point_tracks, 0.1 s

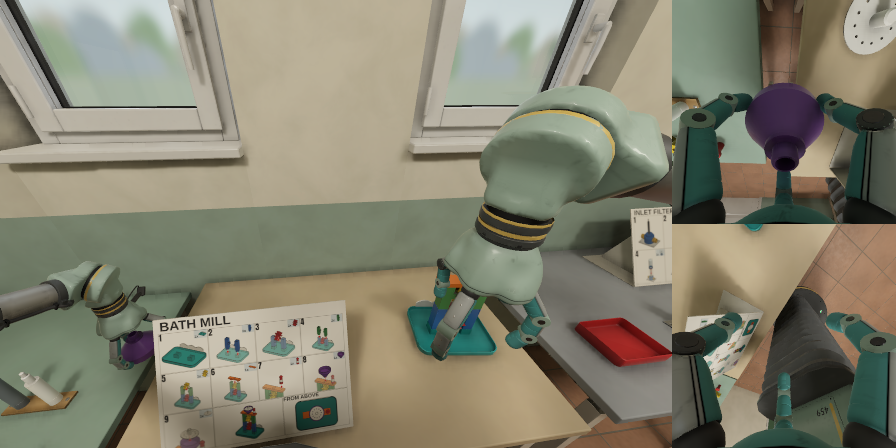R 179 139 314, 0 86 51, 15 51 -85, 104, tips 0 -60 147, 52 30 146, -52 30 147. L -537 333 615, 0 87 50, 78 -31 54, 81, tips 0 49 146, 42 -23 146, -43 -25 147. Base. Head 10 30. Camera 686, 0 -87 -50
0: (494.1, 255.1, 0.253)
1: (438.9, 288.8, 0.367)
2: (496.1, 369.0, 0.262)
3: (0.000, -0.060, 0.147)
4: (0.052, 0.030, 0.146)
5: (-0.052, 0.030, 0.147)
10: (118.3, 315.3, 0.555)
11: (161.6, 333.4, 0.643)
12: (115.3, 355.9, 0.588)
13: (0.000, 0.049, 0.146)
14: (0.042, -0.023, 0.146)
15: (-0.043, -0.025, 0.147)
base: (0.000, 0.000, 0.000)
head: (0.168, 0.518)

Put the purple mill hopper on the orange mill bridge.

0: (494.1, 255.1, 0.253)
1: (438.9, 288.8, 0.367)
2: (496.0, 369.0, 0.262)
10: (122.3, 308.3, 0.554)
11: (163.2, 329.9, 0.633)
12: (124.2, 348.4, 0.590)
13: (0.000, 0.035, 0.145)
14: (0.022, -0.013, 0.143)
15: (-0.022, -0.016, 0.143)
